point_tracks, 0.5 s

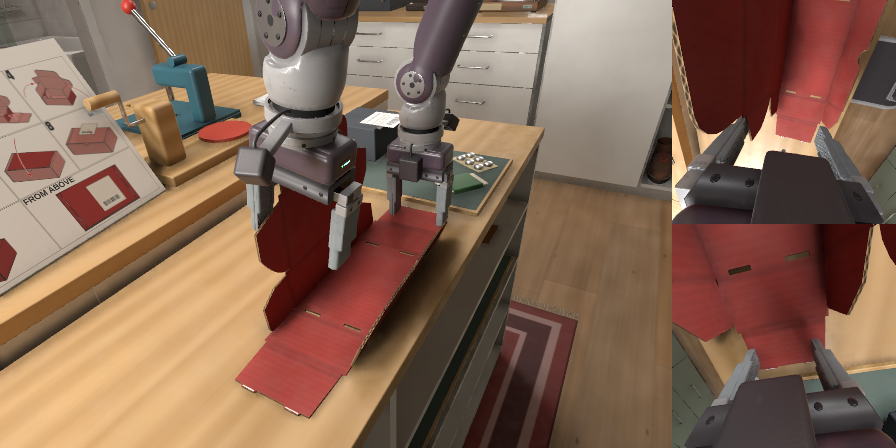R 141 -23 752, 7 84 54, -85 -23 48, 75. L -40 11 481, -8 79 61, 84 38 -39, 94. Base. Camera 407, -7 -84 -53
0: (419.1, 144.5, 0.688)
1: (443.7, 215.9, 0.730)
2: (391.9, 204.0, 0.775)
10: (301.9, 134.0, 0.407)
11: (342.4, 254.7, 0.459)
12: (258.5, 214.0, 0.503)
base: (0.000, 0.000, 0.000)

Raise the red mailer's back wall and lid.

0: (420.4, 148.3, 0.690)
1: (444.8, 219.5, 0.732)
2: (393.2, 207.1, 0.777)
10: (381.3, 178.3, 0.382)
11: (432.8, 301.9, 0.421)
12: (333.4, 265.5, 0.475)
